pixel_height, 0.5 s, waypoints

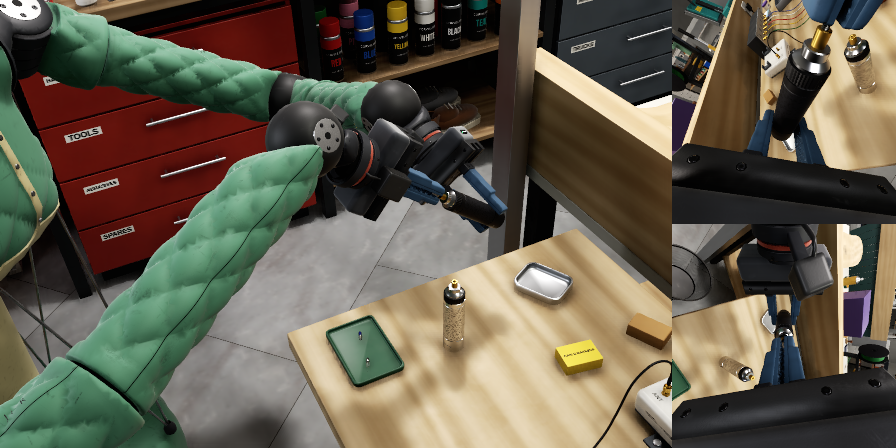R 74 569 774, 70 63 32, 57 -77 27, 3. L 156 644 813, 59 47 -65, -66 75 -6, 27. Camera 778, -5 62 78, 100 9 0

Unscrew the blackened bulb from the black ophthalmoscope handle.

R429190210404413457497 L487214134499501500473
